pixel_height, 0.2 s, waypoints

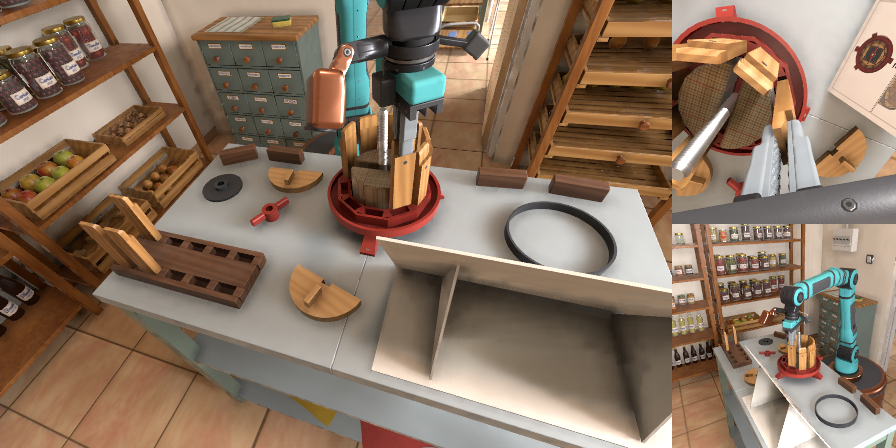R 75 295 428, 0 100 0, 31 0 -95, 8. Camera 508, -8 74 67, 99 10 0

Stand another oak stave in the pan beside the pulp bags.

R403143212500501499492
